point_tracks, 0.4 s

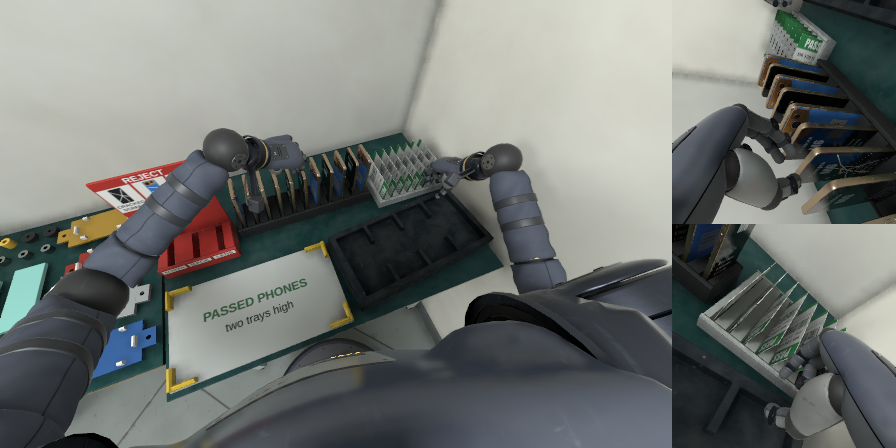R 288 -103 738, 0 53 85, -44 -76 47, 18, tips 15 24 124, 15 70 125, 6 43 75, -10 40 67, -21 39 60. L -126 -142 645, -20 0 98, -94 29 -19, 18, tips 15 -30 124, 24 -64 125, 6 -64 125, -10 -40 66, -22 -39 60. Base. Camera 674, 0 -52 -85
0: (448.3, 157.5, 0.636)
1: (436.6, 192.5, 0.729)
2: (428.6, 183.6, 0.747)
3: (0.015, 0.024, 0.124)
4: (0.015, 0.070, 0.125)
5: (0.006, 0.043, 0.075)
6: (-0.010, 0.040, 0.067)
7: (-0.021, 0.039, 0.060)
10: (286.4, 155.3, 0.528)
11: (278.8, 169.7, 0.642)
12: (293.3, 166.0, 0.649)
13: (0.015, -0.030, 0.124)
14: (0.024, -0.064, 0.125)
15: (0.006, -0.064, 0.125)
16: (-0.010, -0.040, 0.066)
17: (-0.022, -0.039, 0.060)
base: (0.000, 0.000, 0.000)

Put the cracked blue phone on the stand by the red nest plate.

0: (448.4, 157.6, 0.635)
1: (436.7, 192.6, 0.728)
2: (428.7, 183.6, 0.746)
3: (0.015, 0.023, 0.124)
6: (-0.010, 0.040, 0.066)
10: (286.8, 156.3, 0.534)
11: (279.3, 170.3, 0.648)
12: (293.5, 166.7, 0.656)
13: (0.015, -0.030, 0.125)
14: (0.024, -0.063, 0.125)
17: (-0.021, -0.039, 0.060)
